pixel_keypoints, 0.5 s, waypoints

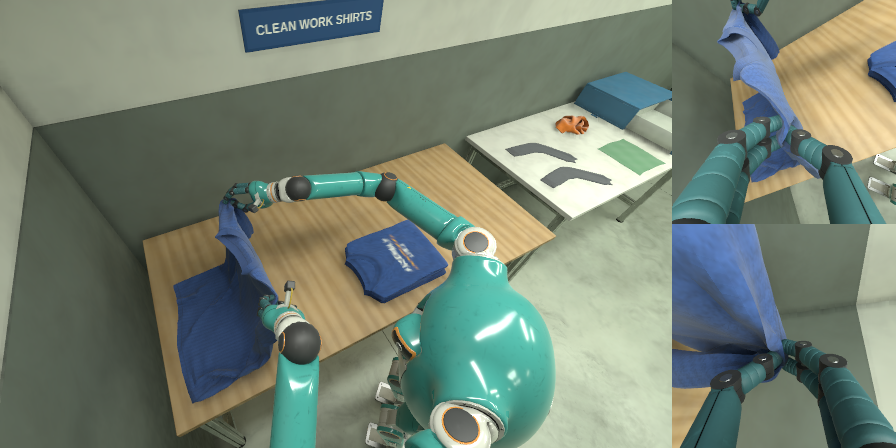R -327 -74 974, -94 11 32, -30 -74 -60, 0, tips 0 -9 146, 12 3 147, -12 4 147. L -150 193 767, -38 -6 92, 91 19 38, 0, tips 0 5 146, 12 -5 147, -12 -4 147. Base. Camera 1099, 4 -64 -76

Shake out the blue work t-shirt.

R440443546410468536407462534t500530482i500477487m500476487 L466632546458614541450613542t500470480i500523487m500524486 B500500500
